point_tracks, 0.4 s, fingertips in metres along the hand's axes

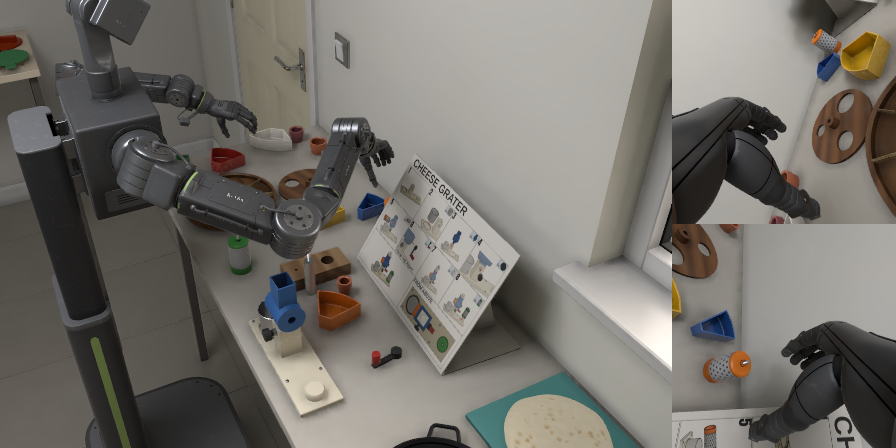R 101 -125 1736, 35 76 55, 19 -63 75, 72, tips 13 -3 105, 18 82 105, 3 81 105, -10 82 102, -24 82 89. L -274 -263 2036, 37 59 72, -92 12 37, 74, tips 13 4 105, 18 -83 105, 3 -82 105, -10 -83 103, -24 -83 88. Base. Camera 1151, -2 -81 -59
0: (360.2, 130.5, 1.670)
1: (373.5, 182.6, 1.701)
2: (379.1, 160.9, 1.770)
3 thumb: (0.013, -0.003, 0.105)
4 index: (0.018, 0.082, 0.105)
5 middle: (0.003, 0.081, 0.105)
6 ring: (-0.010, 0.082, 0.102)
7 little: (-0.024, 0.082, 0.089)
10: (218.7, 101.1, 1.950)
11: (224.9, 133.7, 2.054)
12: (253.6, 128.2, 2.019)
13 thumb: (0.013, 0.004, 0.105)
14 index: (0.018, -0.083, 0.105)
15 middle: (0.003, -0.082, 0.105)
16 ring: (-0.010, -0.083, 0.103)
17 little: (-0.024, -0.083, 0.088)
base: (0.000, 0.000, 0.000)

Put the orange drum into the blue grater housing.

0: (369.5, 137.1, 1.720)
1: (378.1, 188.4, 1.752)
2: (386.9, 167.3, 1.819)
3 thumb: (0.013, -0.003, 0.104)
4 index: (0.018, 0.081, 0.105)
5 middle: (0.003, 0.081, 0.106)
10: (218.7, 101.1, 1.950)
11: (225.0, 133.7, 2.054)
12: (253.6, 128.2, 2.019)
14 index: (0.018, -0.082, 0.105)
15 middle: (0.004, -0.082, 0.105)
17 little: (-0.024, -0.083, 0.089)
